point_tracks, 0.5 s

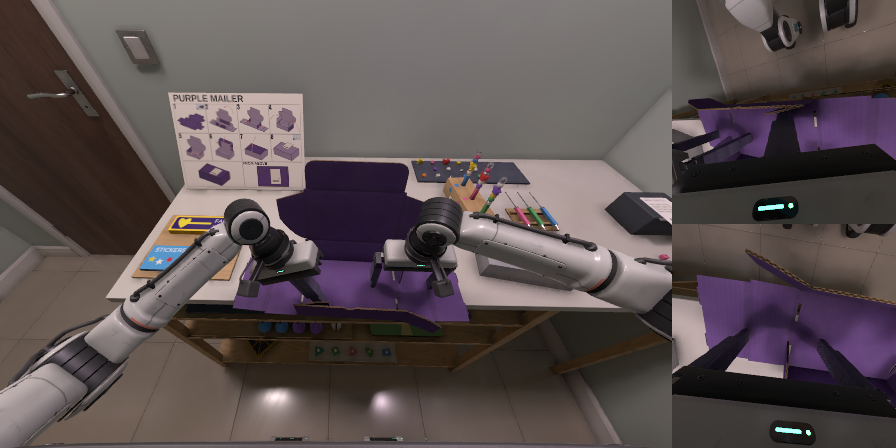R 160 142 587, 0 56 83, -100 -3 2, 128. L -34 171 540, 42 68 60, -90 25 35, 0. Base. Head 0 48. Camera 1327, 0 -67 -74
0: (413.7, 259.8, 0.488)
1: (431.1, 282.2, 0.585)
2: (370.4, 280.4, 0.589)
10: (291.6, 269.0, 0.468)
11: (316.0, 299.8, 0.543)
12: (323.9, 298.6, 0.536)
base: (0.000, 0.000, 0.000)
head: (0.001, 0.839)

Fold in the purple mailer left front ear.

0: (411.7, 264.6, 0.501)
1: (429.1, 285.7, 0.599)
2: (369.5, 283.8, 0.602)
10: (299.9, 253.7, 0.490)
11: (322.3, 285.4, 0.565)
12: (329.9, 284.1, 0.558)
head: (-0.001, 0.838)
